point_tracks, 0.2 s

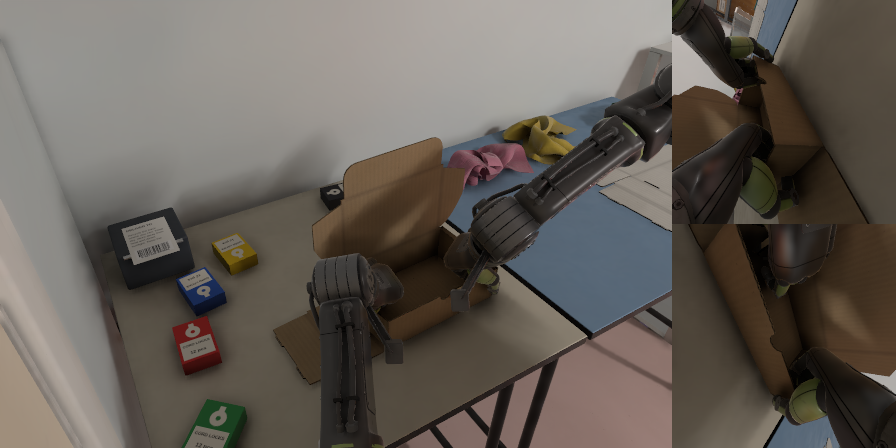R 244 100 843, 55 55 63, -62 -23 75, 1, tips 15 35 124, 17 57 124, 6 45 63, -10 43 56, -22 42 51. L 46 145 841, -28 51 82, -79 36 -49, 10, tips 18 -27 106, 18 -60 107, 7 -45 70, -10 -41 66, -21 -39 56. Base. Camera 616, -3 -81 -59
0: (454.8, 246.2, 0.767)
1: (490.3, 286.5, 0.835)
2: (479.5, 282.3, 0.851)
3: (0.015, 0.035, 0.124)
4: (0.017, 0.057, 0.124)
5: (0.006, 0.045, 0.063)
6: (-0.010, 0.043, 0.056)
7: (-0.022, 0.042, 0.051)
10: (390.0, 281.5, 0.744)
11: (356.0, 316.5, 0.834)
12: (370.3, 308.1, 0.849)
13: (0.018, -0.027, 0.106)
14: (0.018, -0.060, 0.107)
15: (0.007, -0.045, 0.070)
16: (-0.010, -0.041, 0.066)
17: (-0.021, -0.039, 0.056)
base: (0.000, 0.000, 0.000)

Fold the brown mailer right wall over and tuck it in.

0: (453.8, 241.7, 0.762)
1: (492.1, 283.5, 0.826)
2: (476.2, 277.5, 0.849)
3: (0.015, 0.028, 0.124)
4: (0.016, 0.064, 0.125)
5: (0.006, 0.046, 0.066)
6: (-0.010, 0.042, 0.058)
7: (-0.022, 0.042, 0.054)
10: (389.9, 281.8, 0.744)
11: (355.1, 317.5, 0.833)
12: (371.4, 307.8, 0.850)
13: (0.020, -0.024, 0.105)
14: (0.017, -0.064, 0.107)
15: (0.007, -0.045, 0.071)
16: (-0.011, -0.040, 0.072)
17: (-0.021, -0.038, 0.059)
